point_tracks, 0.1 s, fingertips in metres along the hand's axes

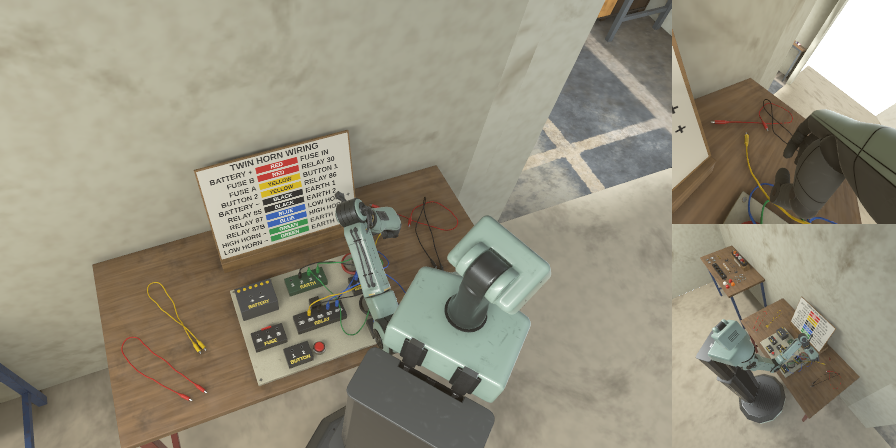R 137 28 1733, -4 50 86, 91 -34 24, 8, tips 22 37 129, 23 76 131, 8 52 89, -13 49 80. Base. Camera 1574, 3 -56 -83
0: (382.5, 212.3, 1.629)
1: (374.2, 233.5, 1.729)
2: (382.2, 230.4, 1.736)
3 thumb: (0.022, 0.037, 0.129)
4 index: (0.023, 0.076, 0.131)
5 middle: (0.008, 0.052, 0.089)
6 ring: (-0.013, 0.049, 0.080)
base: (0.000, 0.000, 0.000)

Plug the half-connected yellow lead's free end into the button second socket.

0: (386.1, 212.1, 1.650)
1: (376.9, 228.4, 1.758)
2: (385.4, 226.9, 1.762)
3 thumb: (0.022, 0.036, 0.129)
4 index: (0.023, 0.077, 0.131)
6 ring: (-0.013, 0.049, 0.079)
